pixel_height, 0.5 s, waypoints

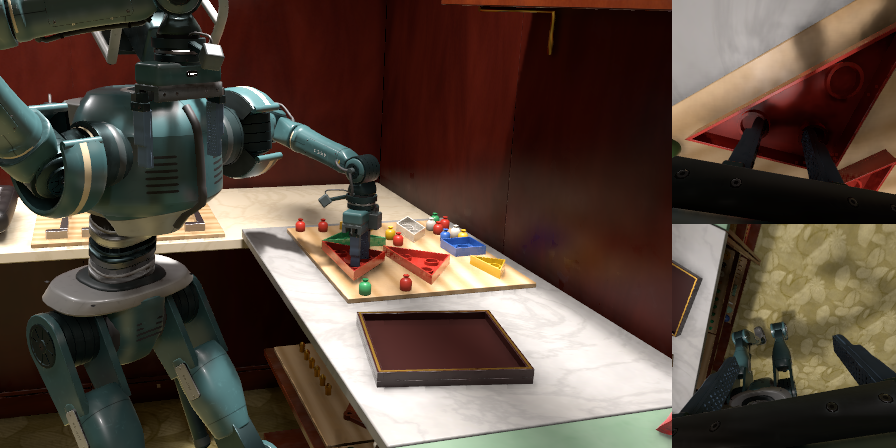R -203 200 1058, 0 100 0, -61 0 -79, 110. L 69 562 1724, 1 100 -1, 40 1 92, 44. Base. Camera 600, 1 27 96, 100 -3 0

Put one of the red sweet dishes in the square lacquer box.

R180152399 L364245084501503500490 B500500500
